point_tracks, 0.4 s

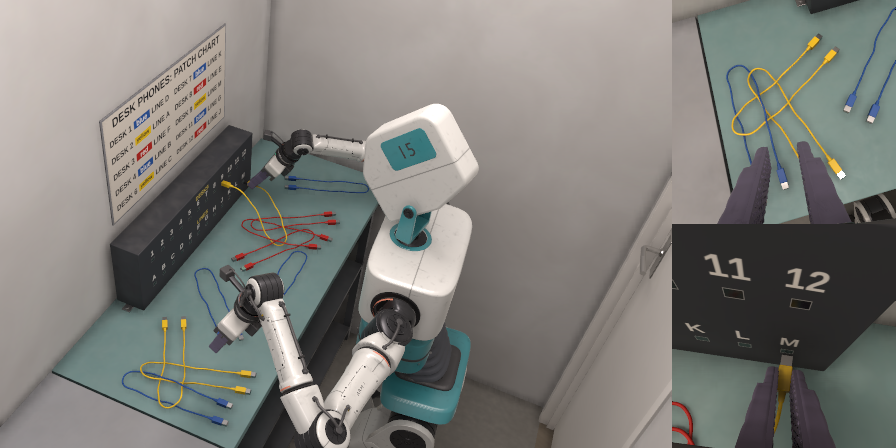R -261 -132 2230, -62 42 66, 37 -59 72, 13. L -259 263 1576, -46 51 73, 50 -53 69, 28. Camera 1472, 12 -74 -66
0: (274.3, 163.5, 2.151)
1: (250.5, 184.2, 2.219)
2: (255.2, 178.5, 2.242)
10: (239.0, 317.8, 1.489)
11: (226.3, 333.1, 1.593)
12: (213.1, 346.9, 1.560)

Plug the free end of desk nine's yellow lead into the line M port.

0: (271.3, 162.7, 2.153)
1: (248.6, 182.2, 2.226)
2: (251.5, 178.7, 2.240)
